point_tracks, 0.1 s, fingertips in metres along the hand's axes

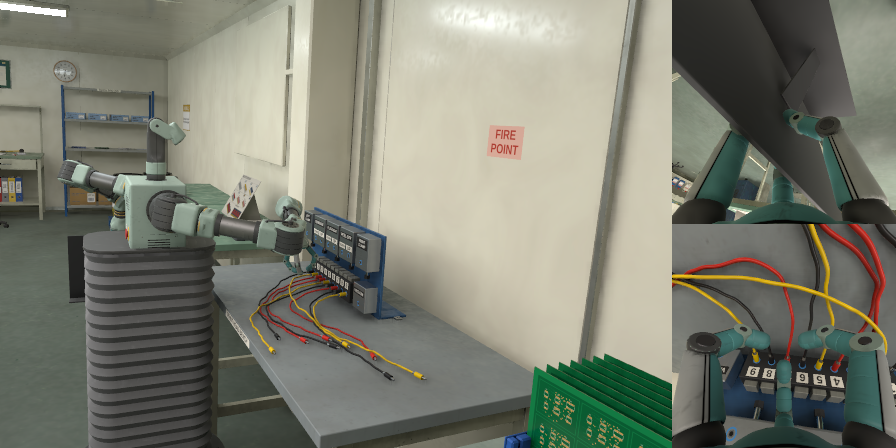R -121 174 1995, 19 97 17, 6 -18 98, 34, tips 0 -25 133, 22 13 133, -22 12 133. L -970 99 2509, -17 90 39, 40 43 -81, 0, tips 0 7 146, 5 -6 146, -4 -6 145. Base. Camera 650, 6 -98 -18
0: (294.6, 239.4, 1.975)
1: (300.3, 273.7, 1.969)
2: (302.1, 269.7, 2.022)
3 thumb: (0.000, -0.025, 0.133)
4 index: (0.022, 0.013, 0.133)
5 middle: (-0.022, 0.012, 0.133)
10: (120.2, 220.9, 2.462)
11: (119.9, 246.0, 2.501)
12: (119.6, 244.0, 2.517)
13 thumb: (0.000, 0.007, 0.146)
14 index: (0.005, -0.006, 0.146)
15 middle: (-0.004, -0.006, 0.145)
base: (0.000, 0.000, 0.000)

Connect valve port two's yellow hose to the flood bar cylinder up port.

0: (301.6, 242.7, 1.918)
1: (305.2, 278.4, 1.908)
2: (309.6, 274.3, 1.960)
3 thumb: (0.000, -0.026, 0.133)
4 index: (0.022, 0.013, 0.132)
10: (120.2, 220.1, 2.460)
11: (120.5, 248.2, 2.476)
12: (119.1, 240.3, 2.539)
13 thumb: (0.000, -0.031, 0.114)
14 index: (-0.035, 0.020, 0.097)
15 middle: (0.034, 0.020, 0.099)
